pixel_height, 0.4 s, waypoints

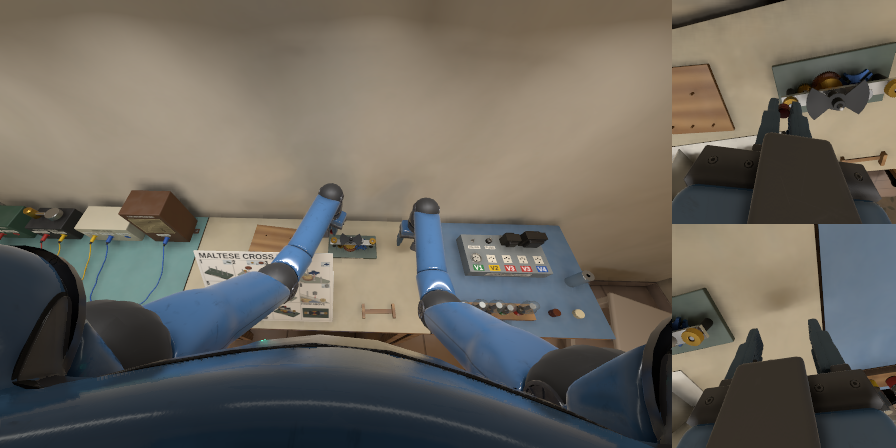R 278 851 426, 0 100 0, 100 0 -8, 60. L -15 829 467, 0 100 1, 92 0 -39, 15. Base. Camera 941, 0 86 51, 100 0 0

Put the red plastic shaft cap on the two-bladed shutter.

R407241090 L349232121499514500485 B500500500
